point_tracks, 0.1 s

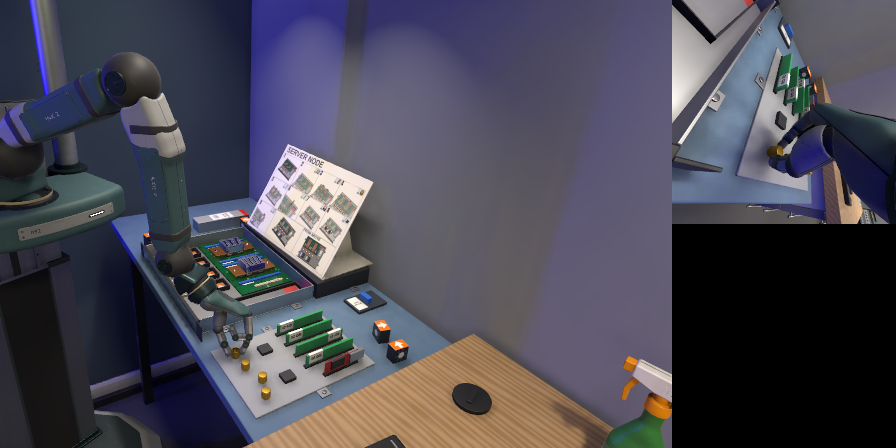R -221 274 997, 5 100 2, 97 -5 24, 4, tips 15 34 124, 16 62 125, 6 43 73. Base. Camera 1548, 9 -91 -40
0: (231.1, 293.7, 0.994)
1: (228.3, 348.9, 0.994)
2: (239.6, 347.6, 1.000)
3: (0.015, 0.034, 0.124)
4: (0.016, 0.062, 0.125)
5: (0.006, 0.043, 0.073)
base: (0.000, 0.000, 0.000)

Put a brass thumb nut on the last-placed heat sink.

0: (231.2, 293.7, 0.994)
1: (229.2, 348.8, 0.995)
2: (238.6, 347.7, 0.999)
3: (0.016, 0.046, 0.120)
4: (0.017, 0.051, 0.121)
5: (0.006, 0.043, 0.071)
